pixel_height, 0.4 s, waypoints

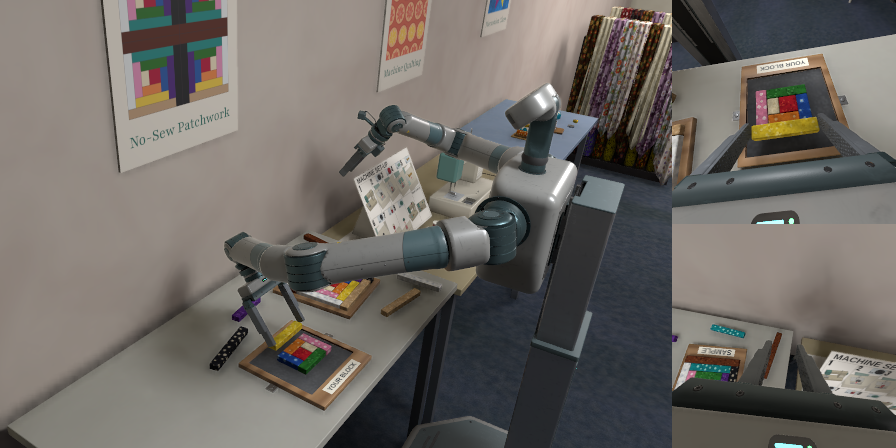R 92 793 1956, -50 82 28, 49 0 87, 45. L -70 1036 1359, 53 78 -33, -53 0 -85, 124. Base. Camera 1106, 3 46 89, 100 -7 0

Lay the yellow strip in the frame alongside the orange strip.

R346169313 L285330064500500500494 B500500500
